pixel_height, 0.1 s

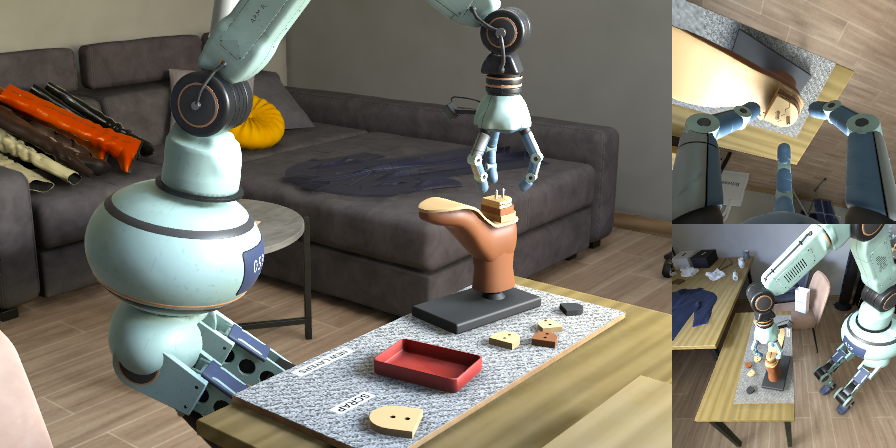R 273 398 1608, -1 100 0, 79 1 61, 63, tips 0 -39 147, 35 20 146, -34 20 147. Base. Camera 636, 0 28 96, 100 1 0

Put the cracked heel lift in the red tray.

R498190219500501500492t500505500i496498500m504497500
